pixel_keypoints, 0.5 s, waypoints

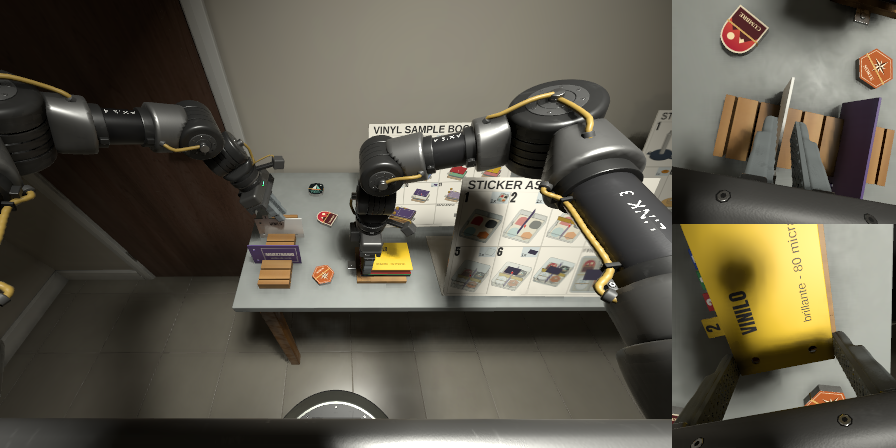R 77 80 665, -1 64 77, 0 77 -64, 84. L -150 -27 685, 42 58 69, 0 76 -64, 14. Base. Head 0 50. Camera 618, 0 -64 -77

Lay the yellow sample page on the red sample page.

R533504513527525506529570517 L416443515 B500500500
